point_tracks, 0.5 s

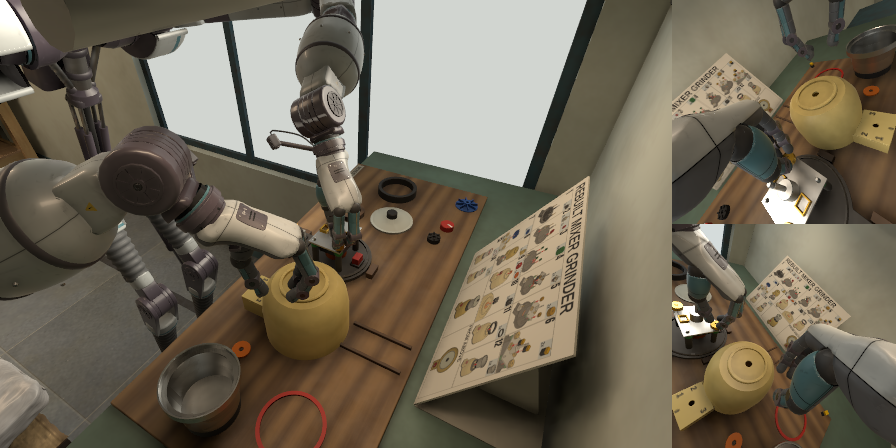R -91 96 578, 2 78 62, 100 -2 -1, 27, tips 22 34 153, 33 82 155, 9 82 155. L 5 25 781, 2 78 63, -46 -55 70, 4, tips 20 -45 153, 34 -72 155, 9 -69 153. Base. Camera 629, -2 -78 -62
0: (265.5, 224.6, 0.503)
1: (260.8, 285.7, 0.578)
2: (291.6, 285.0, 0.577)
3: (0.022, 0.034, 0.153)
4: (0.033, 0.082, 0.155)
5: (0.009, 0.082, 0.155)
10: (336.2, 186.4, 0.706)
11: (334.7, 231.6, 0.789)
12: (340.2, 238.2, 0.772)
13: (0.020, -0.045, 0.153)
14: (0.034, -0.072, 0.155)
15: (0.009, -0.069, 0.153)
base: (0.000, 0.000, 0.000)

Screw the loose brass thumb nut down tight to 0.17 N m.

0: (266.1, 225.3, 0.503)
1: (261.2, 286.2, 0.578)
2: (292.1, 285.6, 0.577)
4: (0.033, 0.081, 0.154)
10: (335.9, 185.0, 0.703)
11: (333.4, 229.8, 0.788)
12: (340.2, 237.4, 0.769)
13: (0.021, -0.045, 0.153)
14: (0.033, -0.069, 0.155)
15: (0.010, -0.079, 0.159)
